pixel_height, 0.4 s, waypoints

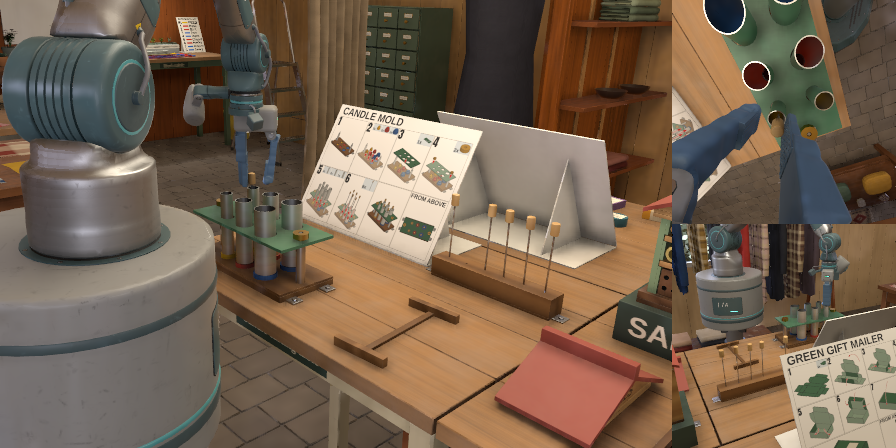R -168 355 1270, 0 100 0, -100 0 -6, 30. Base. Camera 522, 1 33 94, 100 -3 0

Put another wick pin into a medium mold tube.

R246177170500500500499 B500500500
